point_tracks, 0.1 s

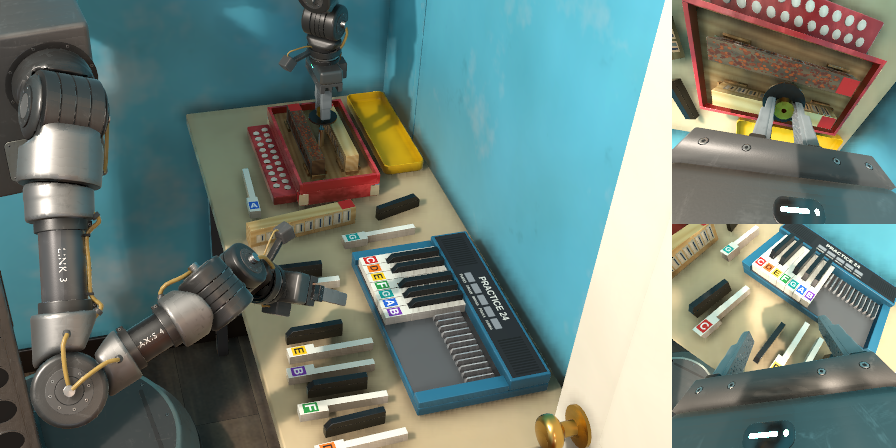R -34 118 1620, 56 21 80, 81 6 -58, 91. L -27 -240 2050, -3 78 63, -29 -61 74, 25. Base. Camera 1223, 4 -78 -62
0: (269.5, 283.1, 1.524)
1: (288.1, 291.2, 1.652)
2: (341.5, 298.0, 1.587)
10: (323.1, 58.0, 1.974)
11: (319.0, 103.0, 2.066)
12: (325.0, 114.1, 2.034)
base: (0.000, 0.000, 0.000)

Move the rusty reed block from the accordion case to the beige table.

0: (277.0, 257.4, 1.558)
1: (296.8, 267.3, 1.678)
2: (332.6, 270.1, 1.643)
10: (328.3, 47.5, 1.989)
11: (328.6, 94.1, 2.076)
12: (330.3, 99.4, 2.062)
